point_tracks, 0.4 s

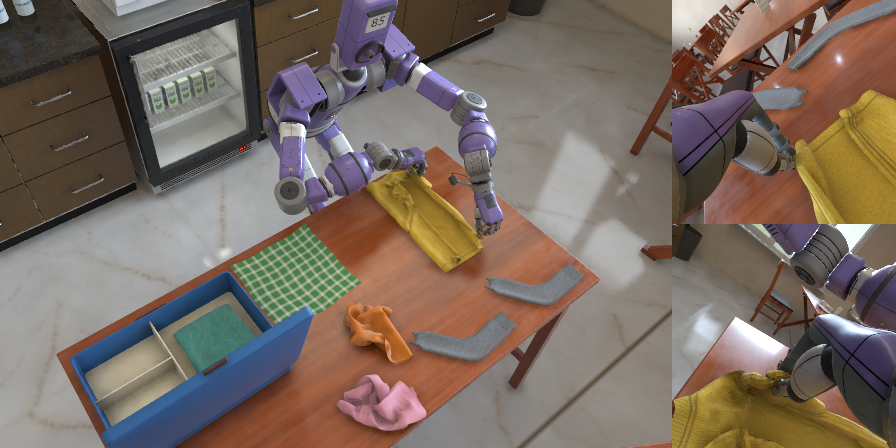R 258 -176 2004, 25 49 83, 83 -55 8, 0, tips 14 37 125, 21 52 126, 4 51 126, -13 47 121. L 443 26 1856, -2 66 75, -44 -68 59, 0, tips 14 -39 125, 21 -51 126, 5 -45 125, -13 -47 122. Base. Camera 1486, 3 -64 -77
0: (407.7, 148.0, 1.904)
1: (410.7, 171.3, 2.004)
2: (415.7, 168.0, 2.005)
3: (0.014, 0.037, 0.125)
4: (0.021, 0.052, 0.126)
5: (0.004, 0.051, 0.126)
6: (-0.013, 0.047, 0.121)
10: (488.2, 204.5, 1.766)
11: (478.0, 229.2, 1.862)
12: (481.8, 233.7, 1.850)
13: (0.014, -0.039, 0.125)
14: (0.021, -0.051, 0.126)
15: (0.005, -0.045, 0.125)
16: (-0.013, -0.047, 0.122)
base: (0.000, 0.000, 0.000)

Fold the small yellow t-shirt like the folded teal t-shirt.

0: (397.1, 157.8, 1.909)
1: (403.7, 179.0, 2.009)
2: (408.7, 175.5, 2.008)
3: (0.017, 0.053, 0.120)
4: (0.020, 0.042, 0.123)
5: (0.005, 0.046, 0.123)
10: (480.9, 212.5, 1.769)
11: (471.3, 236.9, 1.865)
12: (474.9, 241.5, 1.853)
13: (0.016, -0.054, 0.120)
14: (0.020, -0.040, 0.122)
15: (0.005, -0.043, 0.123)
